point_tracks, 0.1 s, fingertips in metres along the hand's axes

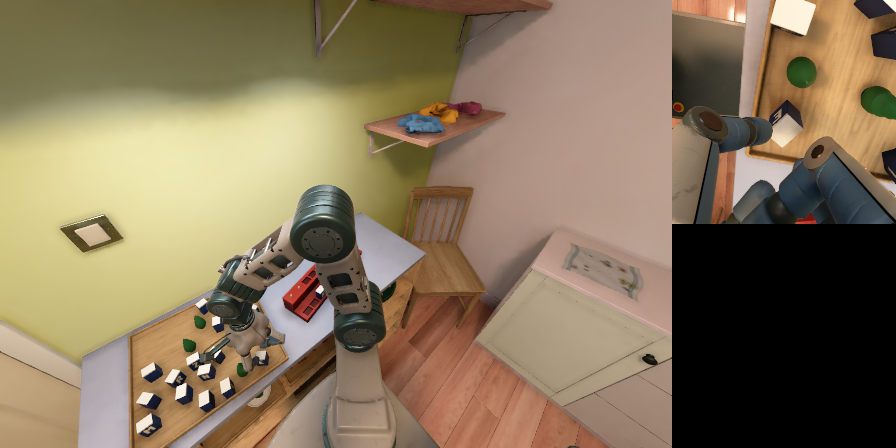R -225 358 642, 1 78 62, -7 -62 78, 32, tips 0 -26 157, -23 0 98, 0 24 157, -21 0 125. Base. Camera 1575, 0 -78 -62
0: (245.9, 327.1, 0.567)
1: (254.5, 357.7, 0.622)
2: (258.2, 338.6, 0.662)
3 thumb: (0.000, -0.026, 0.157)
4 index: (-0.023, 0.000, 0.098)
5 middle: (0.000, 0.024, 0.157)
6 ring: (-0.021, 0.000, 0.125)
base: (0.000, 0.000, 0.000)

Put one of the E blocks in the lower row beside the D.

0: (246.3, 327.8, 0.570)
1: (254.8, 358.3, 0.624)
2: (258.5, 339.3, 0.665)
5 middle: (0.000, 0.025, 0.157)
6 ring: (-0.021, 0.000, 0.124)
